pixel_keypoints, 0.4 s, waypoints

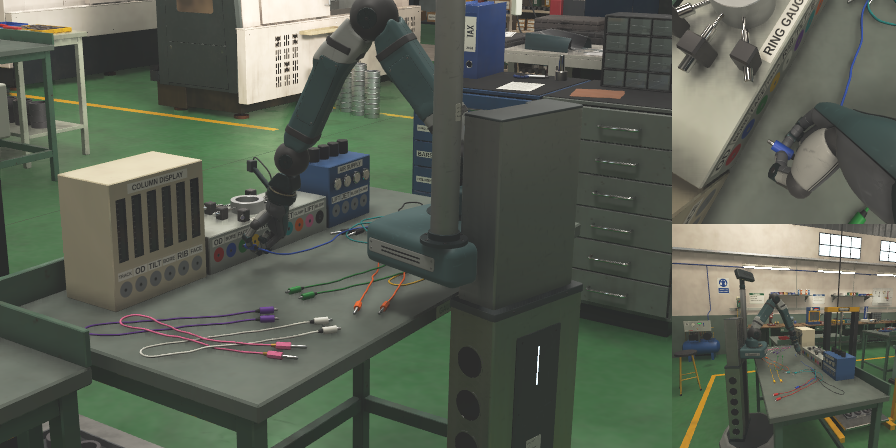R -193 61 2327, -66 74 -12, 41 49 77, 0, tips 19 36 105, 19 57 107, 6 45 62. Base. Camera 767, 0 -96 -28

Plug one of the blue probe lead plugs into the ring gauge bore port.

R439489507401546507406552507t502516493i503484489m500501499 B500500500
